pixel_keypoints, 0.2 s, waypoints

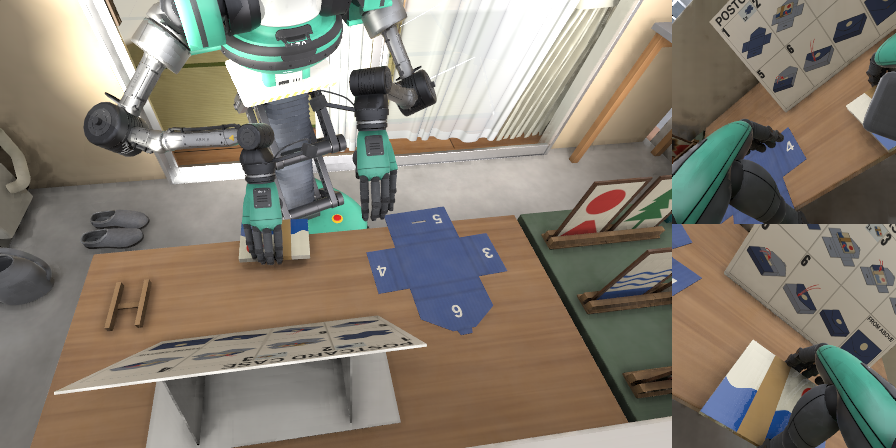R -131 32 789, -2 61 79, 12 79 -60, 96, tips 15 -10 123, 21 100 125, 4 100 125, -12 100 121, -28 95 106. L 59 -63 767, -2 61 79, -12 -79 60, 96, tips 15 12 123, 21 -106 124, 4 -106 125, -13 -107 122, -28 -104 102. Base. Camera 695, 2 -61 -79

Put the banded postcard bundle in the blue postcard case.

R435466499440493494442550505t500520503i499488502m500495501r500498500 L534390501523426501533487501 B517530504
